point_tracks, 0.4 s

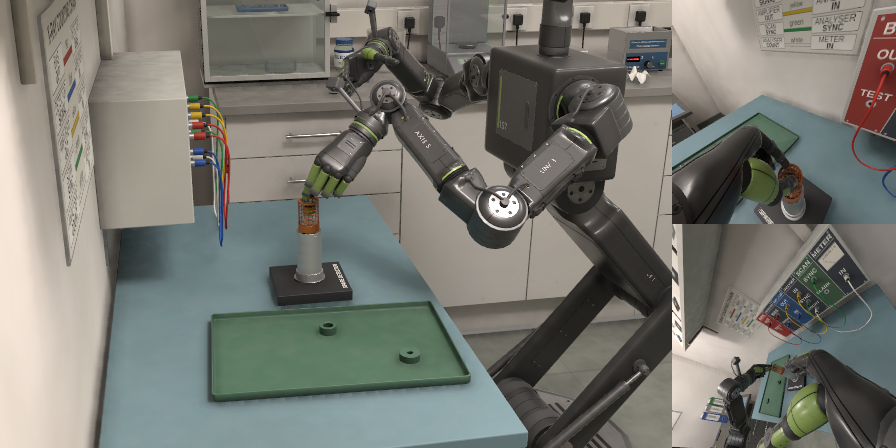R 74 -336 1930, 30 40 -87, -92 36 -16, 96, tips 15 -12 123, 21 106 124, 4 106 125, -13 107 122, -28 104 102. L -47 -56 1618, -47 74 48, 39 -32 86, 4, tips 16 -33 124, 15 -61 126, 6 -44 75, -10 -40 66, -21 -39 60. Base. Camera 1519, 0 -93 -36
0: (351.2, 57.4, 2.034)
1: (392.7, 61.5, 1.939)
2: (344.4, 78.7, 1.921)
3: (0.015, -0.012, 0.123)
4: (0.021, 0.106, 0.124)
5: (0.004, 0.106, 0.125)
6: (-0.013, 0.107, 0.122)
7: (-0.028, 0.104, 0.102)
10: (340.4, 141.5, 1.560)
11: (312.2, 190.6, 1.629)
12: (306.8, 194.3, 1.608)
13: (0.016, -0.033, 0.124)
14: (0.015, -0.061, 0.126)
15: (0.006, -0.044, 0.075)
16: (-0.010, -0.040, 0.066)
17: (-0.021, -0.039, 0.060)
base: (0.000, 0.000, 0.000)

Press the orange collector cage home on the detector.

0: (351.5, 57.2, 2.034)
1: (393.0, 61.3, 1.940)
2: (344.7, 78.6, 1.921)
10: (340.5, 148.3, 1.565)
11: (312.6, 197.0, 1.634)
12: (307.2, 200.9, 1.613)
13: (0.015, -0.033, 0.124)
15: (0.006, -0.043, 0.075)
17: (-0.021, -0.039, 0.059)
